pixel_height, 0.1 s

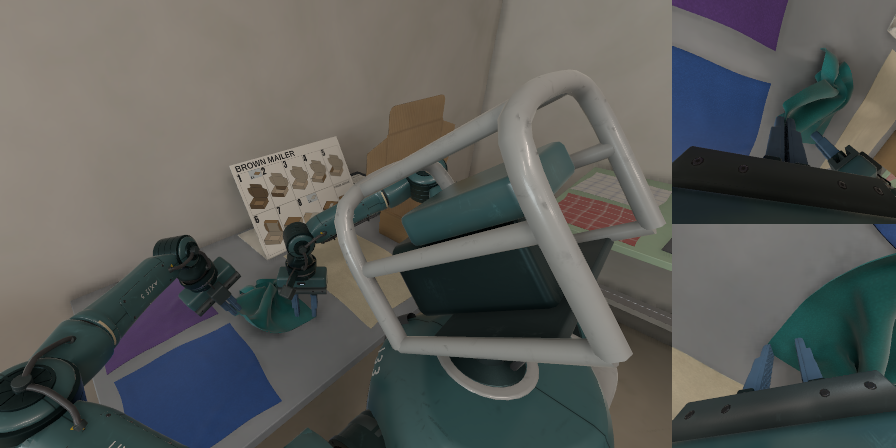R -86 607 599, 1 100 -1, -100 1 3, 31. L -242 550 554, 26 93 27, 64 -38 67, 2. Base. Camera 624, -1 52 86, 100 2 0

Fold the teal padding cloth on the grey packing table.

R305311011 L233307075500500500498 B500500500
